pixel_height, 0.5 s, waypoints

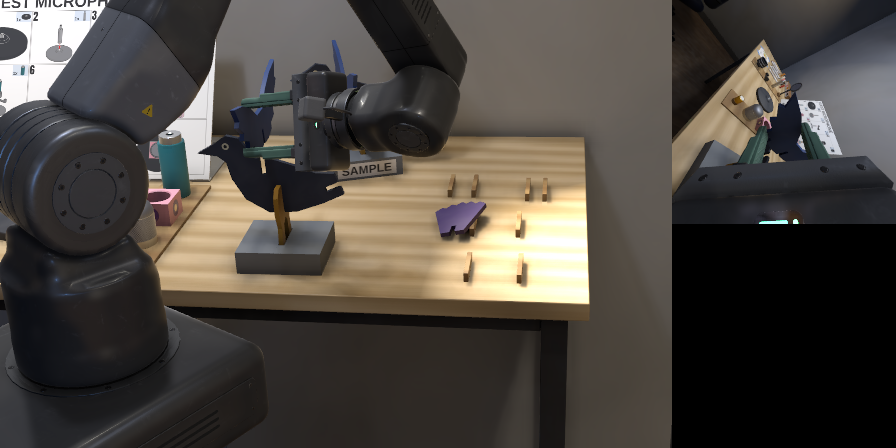R -125 435 1256, -84 19 50, 2 -92 39, 47. Base. Camera 633, -3 41 91, 100 6 0

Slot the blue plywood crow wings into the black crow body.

R253133190500500500486 B500500500
